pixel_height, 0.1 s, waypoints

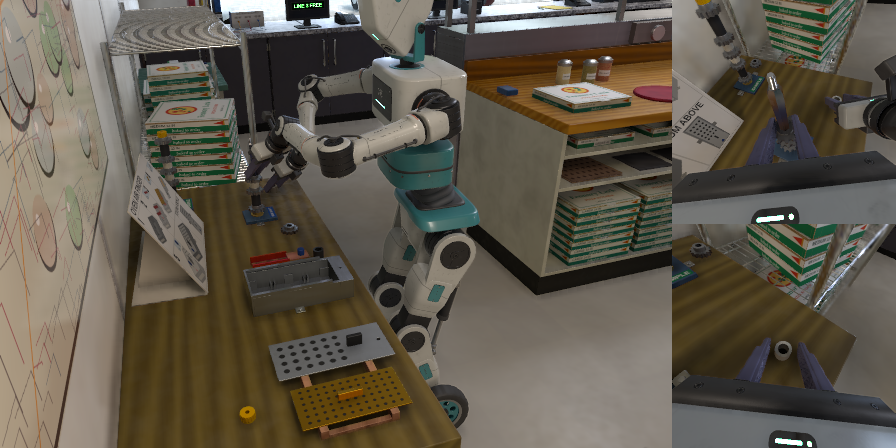R -254 796 1854, -53 71 47, 66 0 75, 50. L -285 655 1642, -52 70 49, 68 0 73, 29. Base. Camera 818, -1 46 89, 100 3 0

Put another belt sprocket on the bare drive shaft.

R272185022500500500460 L252171162500498500521 B500500500
